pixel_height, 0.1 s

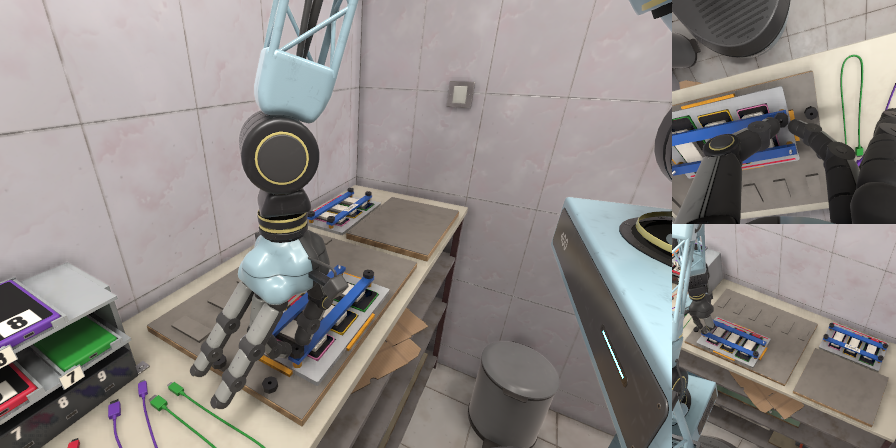R -61 369 380, 1 100 0, -74 1 -67, 10, tips 0 -18 176, 30 123 158, 0 16 178, -30 124 158. Camera 447, 0 43 90, 100 -1 0

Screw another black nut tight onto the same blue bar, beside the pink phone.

R293338077499444501499t500500500i500501499m500500500r500502499
